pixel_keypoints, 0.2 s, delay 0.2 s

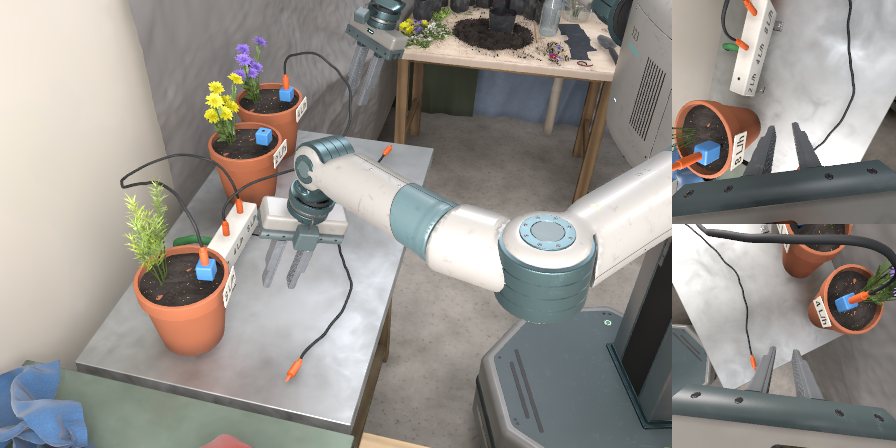R 45 -283 1501, -28 78 56, -67 -58 47, 30. L -93 90 1125, -30 67 68, 94 8 34, 30. Base. Camera 879, -1 -77 -63

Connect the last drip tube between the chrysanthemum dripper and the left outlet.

R540258495543335508526321506 L467527481467622461435612471 B500500500
